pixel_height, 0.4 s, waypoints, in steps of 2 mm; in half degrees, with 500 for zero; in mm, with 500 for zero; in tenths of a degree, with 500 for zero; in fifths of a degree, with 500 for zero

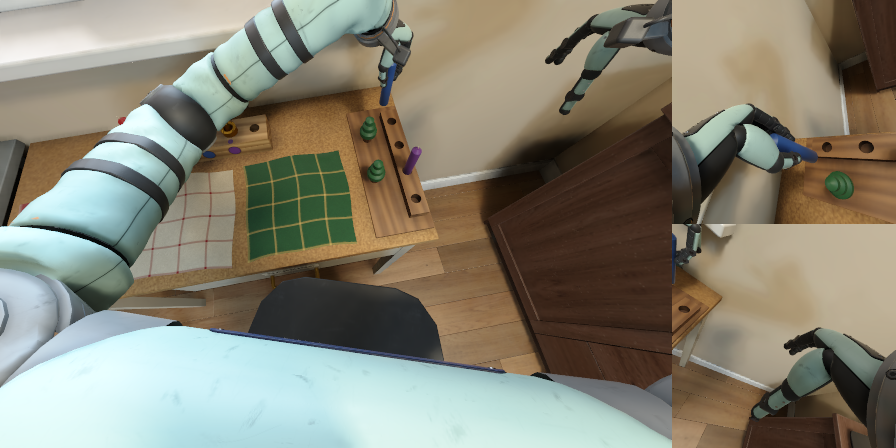R 329 278 315, 0 100 0, 12 0 99, 81, tips 13 -10 103, 18 89 104, 3 90 105. L 92 344 412, 0 100 0, -65 0 -76, 13, tips 13 -24 105, 18 -50 105, 3 -48 105. Base. Head 7 59. Camera 1262, -3 95 32, 100 3 0

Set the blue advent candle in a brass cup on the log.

R560080492500500500500 L344083461499490500488t502483495i499512496m500503498 B500500500
